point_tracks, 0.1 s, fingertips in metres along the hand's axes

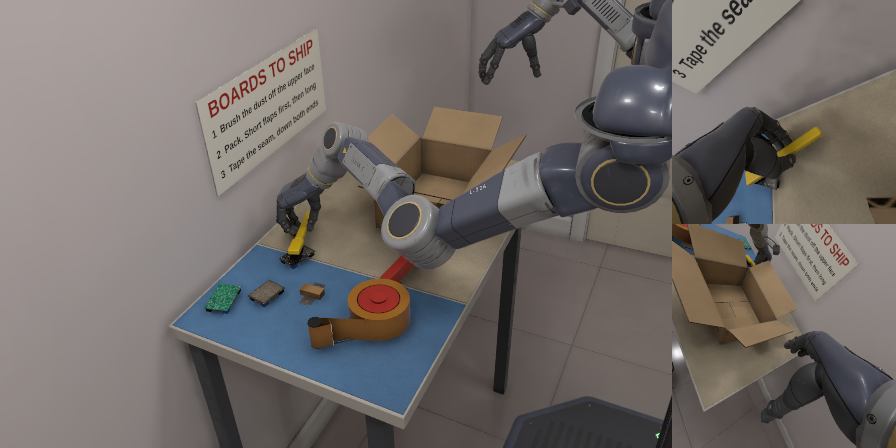R 400 -339 1440, 9 82 57, -99 12 -2, 96, tips 15 -12 123, 21 106 124, 4 106 125, -13 107 122, -28 104 102. L -71 2 1340, 9 82 56, 97 6 -25, 11, tips 16 -32 124, 21 -58 126, 4 -58 125, -12 -57 121, -28 -55 109. Base. Camera 788, -9 -82 -57
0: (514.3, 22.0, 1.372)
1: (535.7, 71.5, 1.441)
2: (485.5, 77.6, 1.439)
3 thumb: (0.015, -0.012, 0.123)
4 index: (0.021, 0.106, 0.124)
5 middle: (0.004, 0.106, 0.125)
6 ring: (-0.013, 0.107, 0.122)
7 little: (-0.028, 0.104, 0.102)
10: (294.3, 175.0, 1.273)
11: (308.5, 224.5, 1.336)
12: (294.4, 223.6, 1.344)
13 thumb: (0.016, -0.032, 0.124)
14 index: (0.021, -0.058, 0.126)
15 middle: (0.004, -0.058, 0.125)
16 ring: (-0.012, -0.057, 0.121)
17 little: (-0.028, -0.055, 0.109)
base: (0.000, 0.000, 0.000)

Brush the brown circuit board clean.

0: (514.8, 21.7, 1.370)
1: (536.1, 71.3, 1.439)
2: (485.8, 77.4, 1.437)
10: (287.2, 180.9, 1.255)
11: (299.3, 230.6, 1.320)
12: (290.2, 230.0, 1.325)
13 thumb: (0.015, -0.047, 0.119)
14 index: (0.020, -0.049, 0.123)
15 middle: (0.004, -0.055, 0.124)
16 ring: (-0.012, -0.054, 0.120)
base: (0.000, 0.000, -0.001)
